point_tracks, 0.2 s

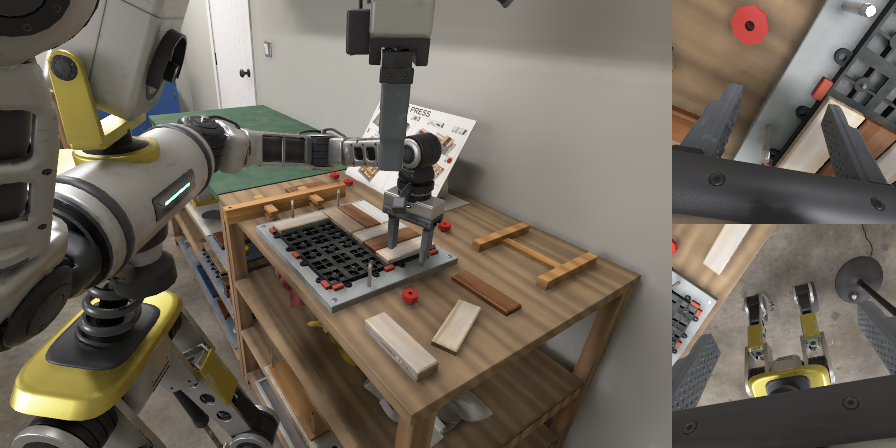R 54 -86 395, -1 89 46, -10 46 -88, 110. L 149 51 817, -2 89 46, -74 -32 59, 64. Base. Camera 1364, 2 -89 -46
0: (399.3, -0.5, 0.339)
1: (387.5, 122.1, 0.452)
2: (389.9, 157.5, 0.337)
10: (413.2, 194.6, 0.762)
11: (390.1, 240.7, 0.842)
12: (424.6, 255.3, 0.793)
base: (0.000, 0.000, 0.000)

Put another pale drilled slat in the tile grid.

0: (399.4, -0.6, 0.339)
1: (387.5, 122.0, 0.452)
2: (389.8, 157.6, 0.337)
10: (440.9, 206.0, 0.719)
11: (413.4, 254.0, 0.797)
12: (452.6, 269.2, 0.751)
